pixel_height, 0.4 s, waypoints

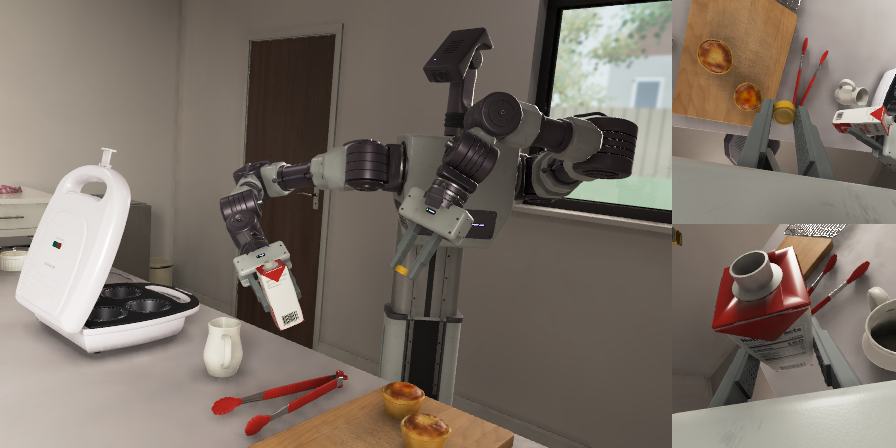R -81 318 1087, 47 46 -76, -87 38 -31, 55. L 123 209 916, -44 88 -16, -75 -27 60, 26. Camera 466, 1 14 99, 100 -8 0

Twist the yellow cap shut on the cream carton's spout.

R272299138504515484493 L400274257500500500491
